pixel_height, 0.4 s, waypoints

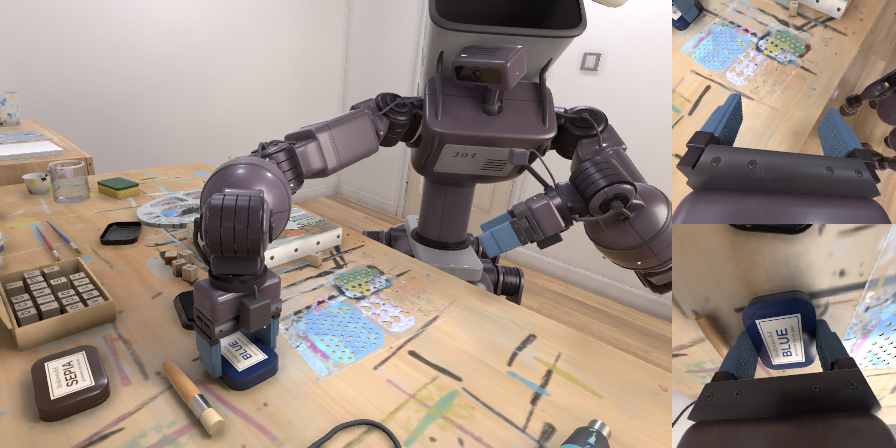R -104 361 456, -2 100 1, 73 1 69, 70. L 271 262 643, -78 60 19, 36 18 92, 94. Camera 382, 2 37 93, 100 -6 0

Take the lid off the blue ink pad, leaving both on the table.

R239332045500500500490 L495245116505497506500
